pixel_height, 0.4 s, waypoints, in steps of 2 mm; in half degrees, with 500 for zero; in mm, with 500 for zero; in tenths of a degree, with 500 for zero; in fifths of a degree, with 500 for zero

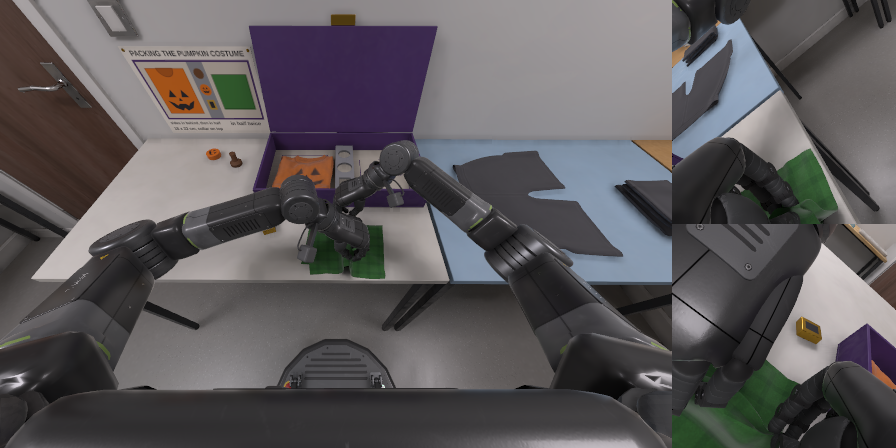R 36 508 387, 1 100 0, -100 1 0, 0, tips 15 47 121, 22 60 126, 4 58 125, -12 52 122, -28 54 109. L 36 507 265, 0 100 0, -100 0 0, 0, tips 16 -44 122, 21 -57 126, 5 -54 125, -13 -50 121, -27 -52 109. Base. Head 0 52. Camera 1373, 0 81 58, 100 0 0

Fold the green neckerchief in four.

R347222419501500501500t507534478i498474488m501487494r500501500l500500500 L349260419500500500500t505464477i499525488m500512494r500499500l500500500 B500500500 E501500
